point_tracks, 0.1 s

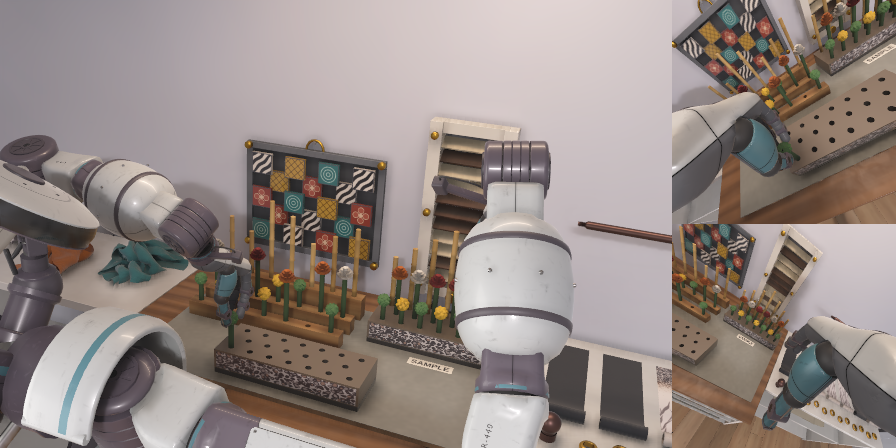R 249 91 1112, -5 93 38, 36 -34 87, 119, tips 21 -14 152, 30 130 154, 6 130 155. L -214 184 1413, -5 94 34, -36 30 -88, 17, tips 21 -40 153, 31 -79 152, 5 -76 150. Base. Camera 860, 5 -93 -38
0: (500.2, 210.2, 1.067)
1: (482.3, 298.4, 1.051)
2: (496.2, 263.1, 1.172)
3: (0.021, -0.014, 0.152)
4: (0.030, 0.130, 0.154)
5: (0.006, 0.130, 0.155)
10: (230.1, 258.9, 1.373)
11: (225.6, 316.9, 1.396)
12: (234.6, 309.5, 1.429)
13: (0.021, -0.040, 0.153)
14: (0.031, -0.079, 0.152)
15: (0.005, -0.076, 0.150)
base: (0.000, 0.000, 0.000)

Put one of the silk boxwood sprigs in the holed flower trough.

10: (229.8, 266.6, 1.377)
11: (227.4, 322.6, 1.408)
12: (232.8, 317.9, 1.428)
13: (0.021, -0.047, 0.151)
14: (0.030, -0.075, 0.151)
15: (0.005, -0.073, 0.149)
